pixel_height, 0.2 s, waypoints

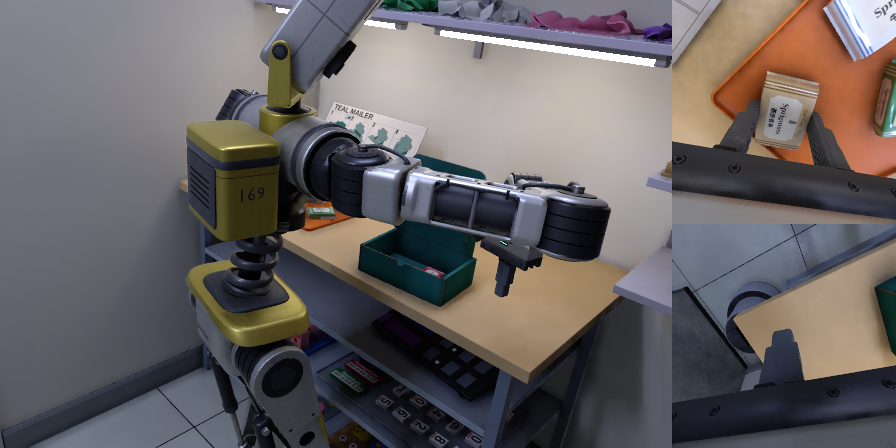R 368 528 945, 0 100 0, -54 0 84, 0. L -19 634 1679, 0 100 0, -17 0 -98, 51. Base. Camera 660, 3 40 92, 100 -8 0

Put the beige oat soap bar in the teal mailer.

L315188047500500500495 B500500500
